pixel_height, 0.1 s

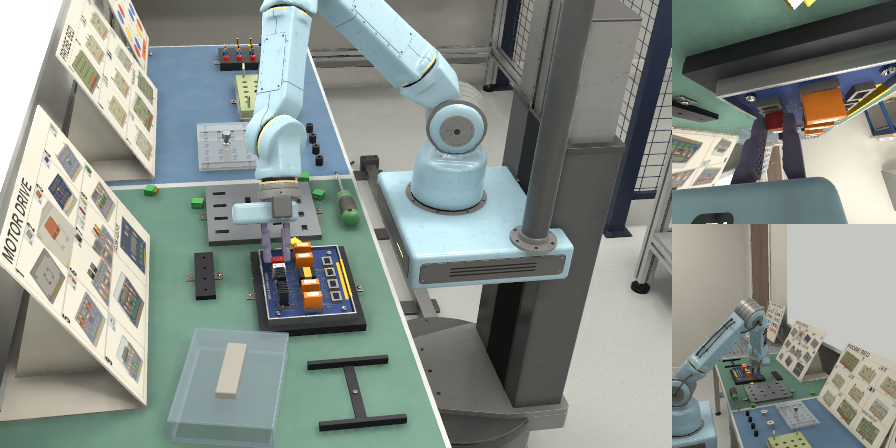R -59 806 1148, 9 82 -56, 99 0 16, 19. Base. Camera 852, 2 54 84, 100 -4 0

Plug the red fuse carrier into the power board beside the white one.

R282253047500500500481
